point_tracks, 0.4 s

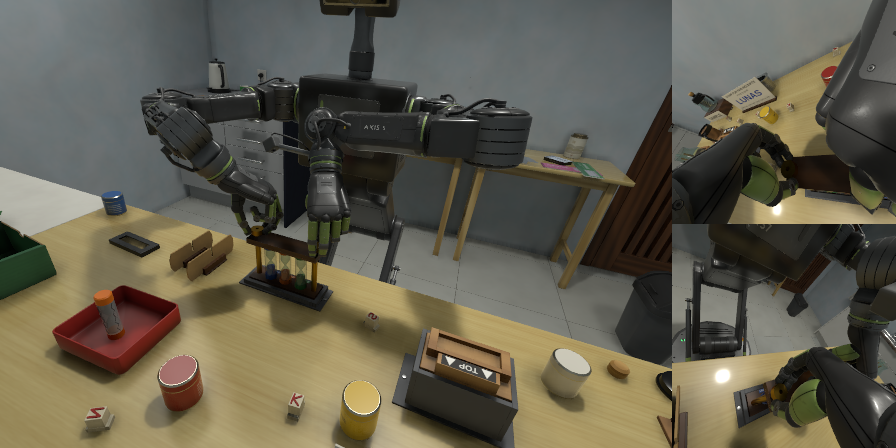R -161 7 663, -6 88 48, 92 -13 36, 20, tips 15 29 125, 24 65 126, 7 64 126, -10 40 66, -21 39 59. L -36 41 623, -6 87 49, -10 -49 87, 22, tips 15 -25 125, 24 -63 126, 6 -62 125, -10 -40 66, -21 -39 59. Base. Camera 466, 7 -88 -48
0: (252.2, 170.1, 0.606)
1: (245.6, 227.7, 0.656)
2: (265.6, 225.0, 0.670)
3: (0.015, 0.029, 0.125)
4: (0.024, 0.065, 0.126)
5: (0.007, 0.064, 0.126)
6: (-0.010, 0.040, 0.066)
7: (-0.021, 0.039, 0.059)
10: (318.4, 186.5, 0.565)
11: (315.6, 238.8, 0.641)
12: (316.7, 250.8, 0.605)
13: (0.015, -0.025, 0.125)
14: (0.024, -0.063, 0.126)
15: (0.006, -0.062, 0.125)
16: (-0.010, -0.040, 0.066)
17: (-0.021, -0.039, 0.059)
base: (0.000, 0.000, 0.000)

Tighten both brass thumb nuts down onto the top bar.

0: (252.6, 171.0, 0.606)
1: (249.6, 227.2, 0.661)
2: (261.6, 227.0, 0.665)
3: (0.017, 0.043, 0.121)
4: (0.023, 0.059, 0.124)
5: (0.006, 0.058, 0.123)
6: (-0.010, 0.040, 0.063)
7: (-0.021, 0.039, 0.056)
10: (317.7, 187.4, 0.564)
11: (317.0, 241.8, 0.634)
12: (314.5, 248.8, 0.612)
13: (0.016, -0.032, 0.123)
14: (0.023, -0.059, 0.125)
15: (0.006, -0.058, 0.124)
